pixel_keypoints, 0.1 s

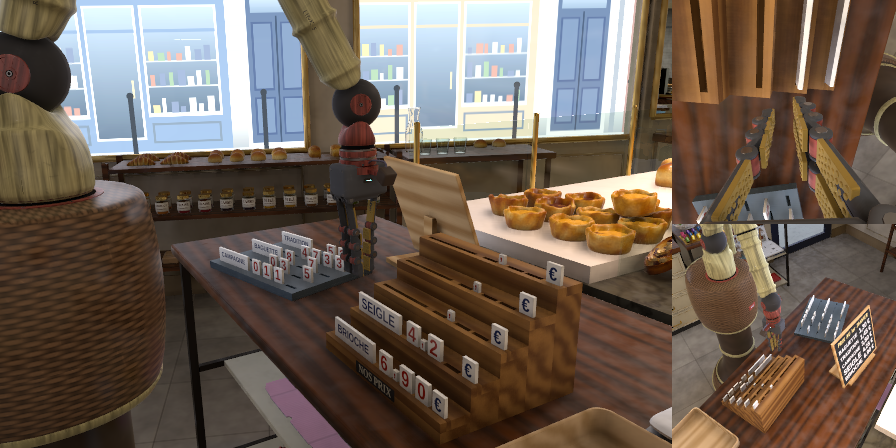R 45 67 1043, 4 97 25, -82 18 -55, 21. Base. Camera 473, -2 -97 -25

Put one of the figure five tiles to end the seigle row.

R508455550519544549502552549 B500500500
